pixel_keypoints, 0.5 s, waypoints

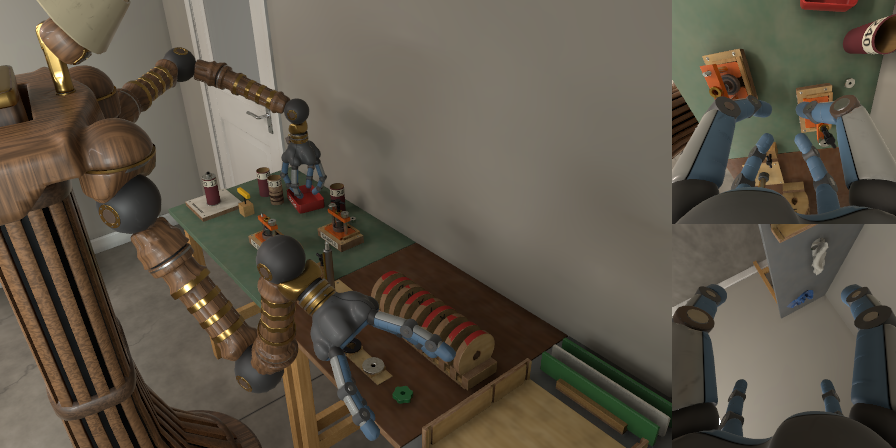R 106 256 931, 70 70 -15, 49 -62 -61, 195, tips 0 -110 179, 109 0 179, 0 109 179, -109 0 179. L -110 -123 2046, 6 86 51, 34 -50 80, 55, tips 0 37 178, 37 0 179, 0 -37 179, -37 1 179. Base. Camera 1131, -7 -86 -51

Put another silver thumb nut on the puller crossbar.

R513657500530781500606689500i500500500m500500500r500500500 L506388538509425539507441534t500500500i500500500m500500500r500501500 B500500500
